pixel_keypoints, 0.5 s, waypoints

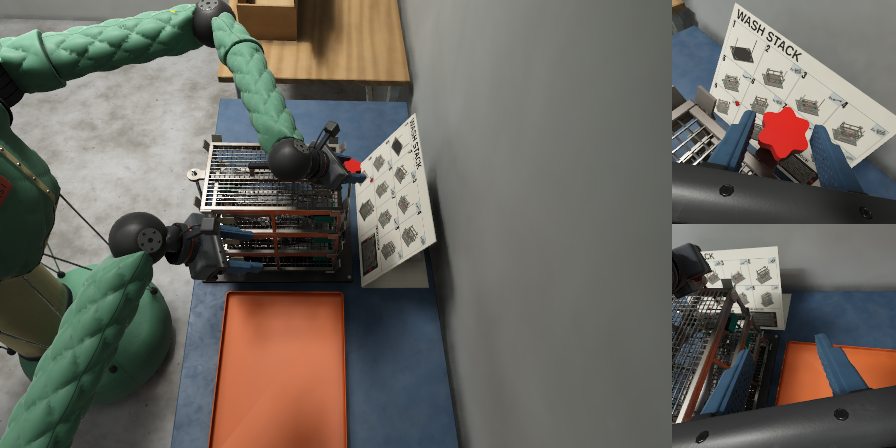R -160 51 885, 71 13 69, 33 81 -48, 60. L 40 -129 1112, 64 -1 77, 53 73 -43, 54. Base. Camera 1221, 5 -53 -85

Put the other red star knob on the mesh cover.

R355530500 L482397480524420482509391480 B500500500
